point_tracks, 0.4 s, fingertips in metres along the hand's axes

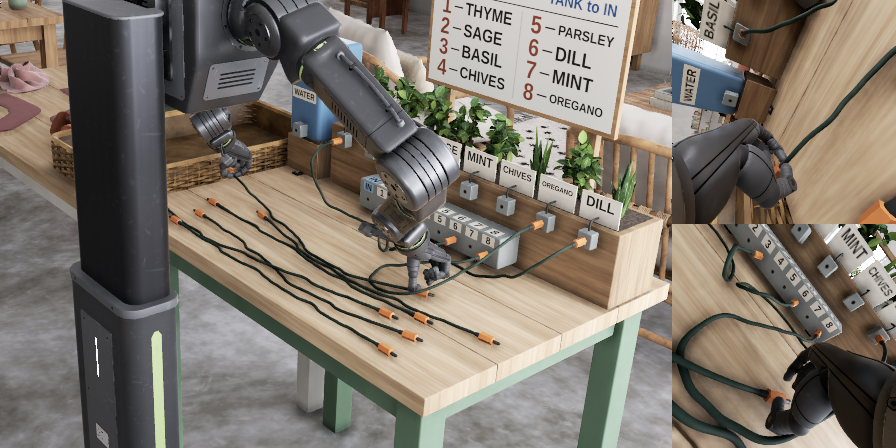R 165 121 1797, 3 94 34, 67 -27 69, 13, tips 14 20 91, 14 56 92, 6 36 63, -9 34 56, -18 33 49. L -239 -108 2213, -30 70 64, -77 22 -60, 0, tips 15 -31 90, 16 -46 91, 6 -38 52, -9 -36 46, -18 -35 42. Base. Camera 826, 4 -92 -39
0: (423.6, 227.7, 1.756)
1: (418.0, 290.7, 1.785)
2: (428.7, 285.0, 1.809)
3 thumb: (0.014, 0.020, 0.091)
4 index: (0.014, 0.056, 0.092)
5 middle: (0.006, 0.036, 0.063)
6 ring: (-0.009, 0.034, 0.056)
7 little: (-0.018, 0.033, 0.049)
10: (243.5, 136.6, 2.136)
11: (227.7, 177.1, 2.207)
12: (234.9, 175.4, 2.219)
13 thumb: (0.015, -0.031, 0.090)
14 index: (0.016, -0.046, 0.091)
15 middle: (0.006, -0.038, 0.052)
16 ring: (-0.009, -0.036, 0.046)
17 little: (-0.018, -0.035, 0.042)
base: (0.000, 0.000, 0.000)

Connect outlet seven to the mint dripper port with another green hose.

0: (409.4, 213.6, 1.771)
1: (414.5, 277.7, 1.787)
2: (423.2, 273.4, 1.806)
3 thumb: (0.015, 0.025, 0.090)
4 index: (0.015, 0.053, 0.090)
5 middle: (0.006, 0.036, 0.062)
6 ring: (-0.009, 0.034, 0.055)
10: (243.6, 136.5, 2.136)
11: (227.6, 177.1, 2.207)
12: (235.0, 175.4, 2.219)
13 thumb: (0.016, -0.043, 0.084)
14 index: (0.018, -0.036, 0.086)
17 little: (-0.018, -0.034, 0.043)
